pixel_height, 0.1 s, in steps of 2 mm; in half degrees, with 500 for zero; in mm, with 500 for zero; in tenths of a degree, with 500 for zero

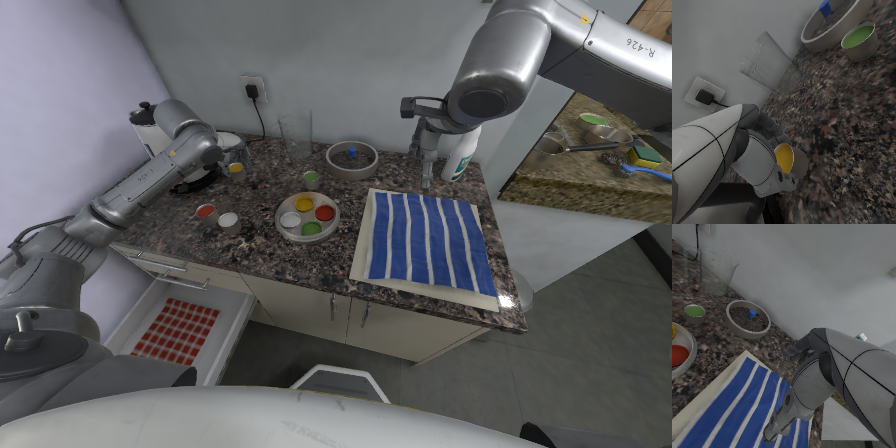R 177 293 399, 0 100 0, 13 0 99, 104, tips 9 -10 133, 25 112 135, 7 113 135, -11 113 131. L -316 442 590, -21 97 11, -47 0 -88, 42, tips 14 -20 134, 25 -77 135, 6 -80 135, -11 -74 131. Base. Camera 1379, 0 77 63, 100 0 0

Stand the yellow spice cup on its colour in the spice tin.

R418165543500500500500 L238158485500505500485t501478495i499513497m500508498r500503499
